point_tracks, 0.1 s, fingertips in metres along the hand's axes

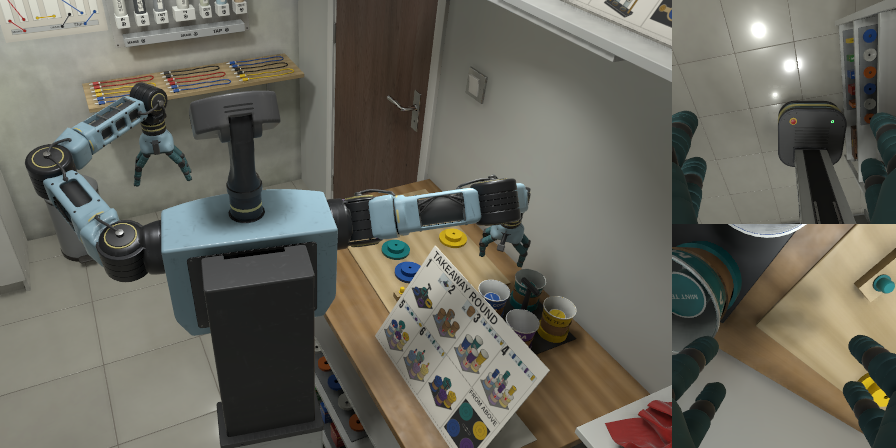R 462 81 1674, 7 66 75, -91 -26 31, 87, tips 19 -52 131, 19 51 131, -19 52 131, -19 -52 131. L -458 -128 1596, -2 79 61, 97 -12 19, 112, tips 19 66 131, 19 -66 131, -19 -66 131, -19 66 131. Base. Camera 1207, 2 -79 -61
0: (507.7, 223.5, 1.585)
1: (521.1, 257.4, 1.657)
2: (482.5, 246.9, 1.691)
3 thumb: (0.019, -0.052, 0.131)
4 index: (0.019, 0.051, 0.131)
5 middle: (-0.019, 0.052, 0.131)
6 ring: (-0.019, -0.052, 0.131)
10: (154.3, 134.3, 1.523)
11: (187.1, 171.8, 1.609)
12: (135.9, 177.2, 1.583)
13 thumb: (0.019, 0.066, 0.131)
14 index: (0.019, -0.066, 0.131)
15 middle: (-0.019, -0.066, 0.131)
16 ring: (-0.019, 0.066, 0.131)
base: (0.000, 0.000, 0.000)

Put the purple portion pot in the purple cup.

0: (484.6, 216.1, 1.616)
1: (498.1, 247.7, 1.695)
2: (459.1, 240.9, 1.717)
4 index: (0.019, 0.052, 0.131)
6 ring: (-0.019, -0.053, 0.131)
10: (154.4, 134.3, 1.523)
11: (187.2, 171.7, 1.608)
12: (136.0, 177.1, 1.583)
